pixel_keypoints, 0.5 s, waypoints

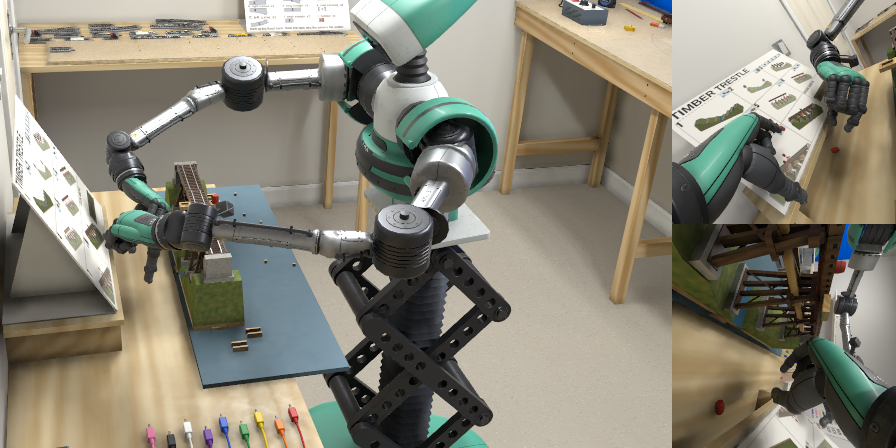R -374 47 1781, -19 92 -35, 97 12 -21, 15, tips 15 26 124, 15 68 125, 6 44 75, -10 40 67, -21 39 60. L -372 56 1645, -44 65 63, 71 67 -20, 67, tips 16 9 124, 15 -102 125, 6 -43 74, -10 -40 66, -22 -39 60. Base. Camera 981, 6 -89 -46

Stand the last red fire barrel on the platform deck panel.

R328487514300566515318572514t500500500i500500500m500500500r500500499l500500500 L313480500308568500278522500t500500500i500500500m500500499r500500500l500500500 B500500500
